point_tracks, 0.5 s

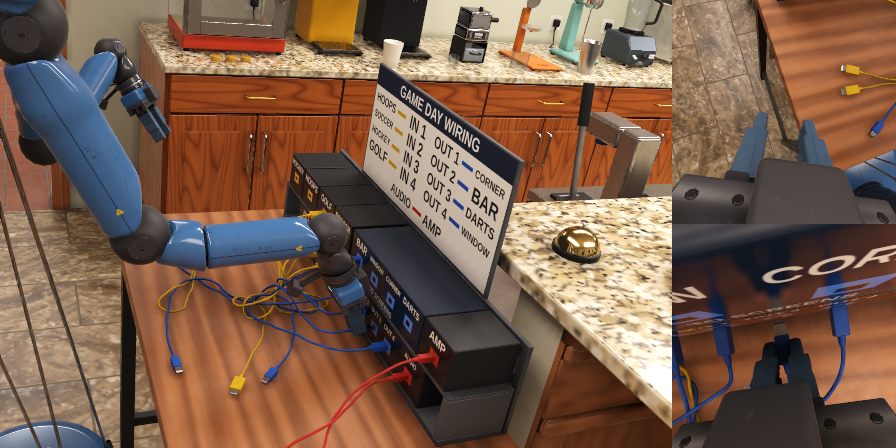R 39 195 1423, 25 79 56, 36 46 -81, 14. L -433 -225 1825, 47 82 32, -10 41 -91, 34. Base. Camera 1662, 14 -89 -44
0: (339.9, 277.1, 1.357)
1: (351.7, 318.8, 1.437)
2: (358.4, 328.7, 1.410)
10: (133.5, 89.8, 1.786)
11: (157.0, 135.6, 1.800)
12: (163.8, 129.1, 1.849)
base: (0.000, 0.000, 0.000)

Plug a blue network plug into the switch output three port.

0: (345.9, 277.0, 1.361)
1: (358.6, 320.3, 1.437)
2: (362.5, 326.2, 1.421)
10: (133.6, 89.8, 1.786)
11: (157.1, 135.7, 1.800)
12: (163.9, 129.2, 1.849)
